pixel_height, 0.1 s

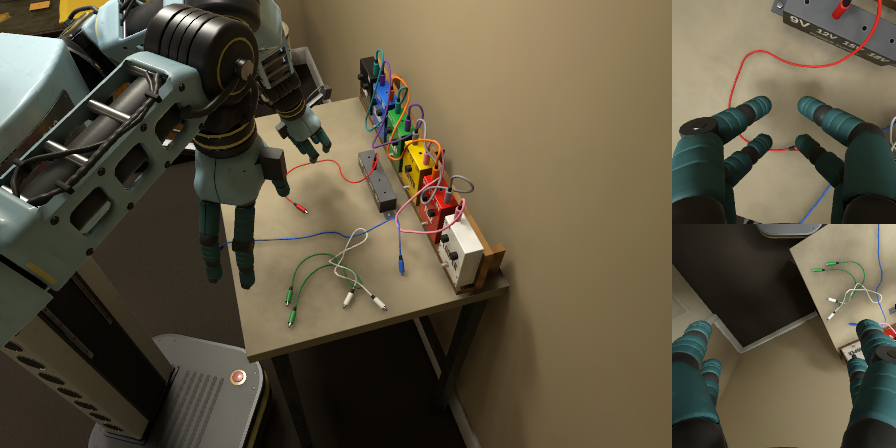R -116 443 353, 0 100 0, 23 0 97, 112, tips 19 -66 131, 19 66 131, -19 66 131, -19 -66 131. L -80 759 821, 23 96 18, 60 0 -80, 20, tips 19 18 131, 19 -18 131, -19 -18 131, -19 18 131. Base. Camera 888, -3 78 62, 100 4 0

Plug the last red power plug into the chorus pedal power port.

R250225445 L305149133492472508499t500500499i500500500m500500500r500500500 B500500500
